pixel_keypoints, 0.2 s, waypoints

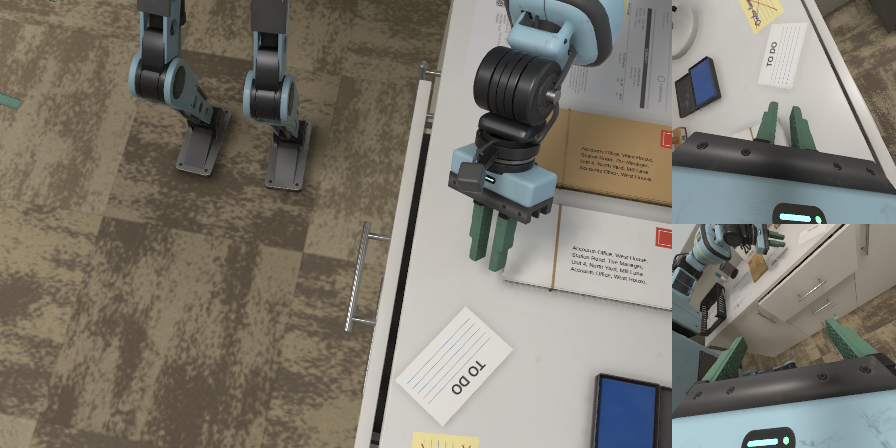R -330 -188 845, 84 28 47, -35 93 7, 110. L 179 36 931, -5 87 50, -66 -40 63, 19. Camera 945, 0 -36 -93

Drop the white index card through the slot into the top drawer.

L666413497640539498665560498
